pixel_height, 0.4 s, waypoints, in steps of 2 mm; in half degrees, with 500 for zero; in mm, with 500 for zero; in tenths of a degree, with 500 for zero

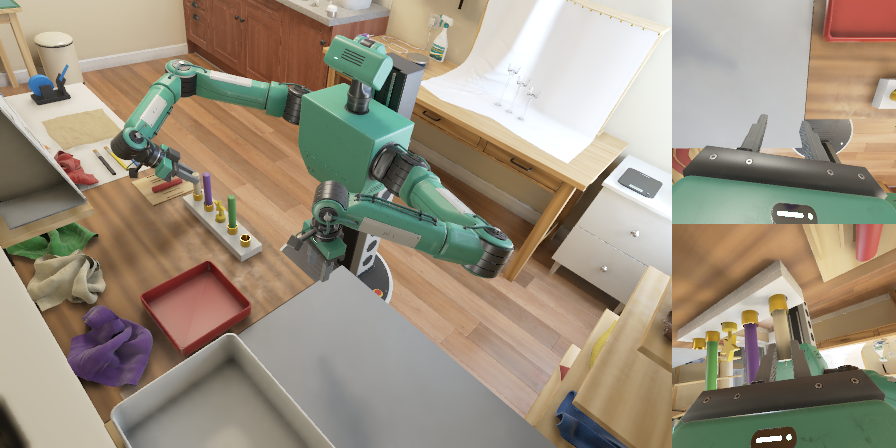R -326 814 1036, 72 64 26, -34 0 94, 20. L 65 754 662, -1 100 0, -57 0 82, 48. Base. Camera 1727, 10 67 74, 99 -14 0

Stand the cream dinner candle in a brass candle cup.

R194179451500500500493 L317267486501500500500 B500500500
